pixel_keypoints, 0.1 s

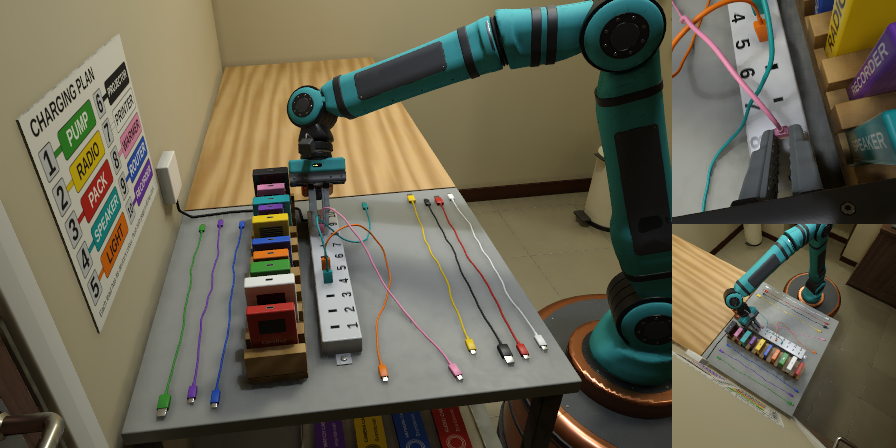R -31 -7 1032, 7 100 -7, -100 6 -7, 11. Base. Camera 1399, -4 -85 -53

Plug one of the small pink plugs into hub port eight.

R480409503489497503479498504 B500500500
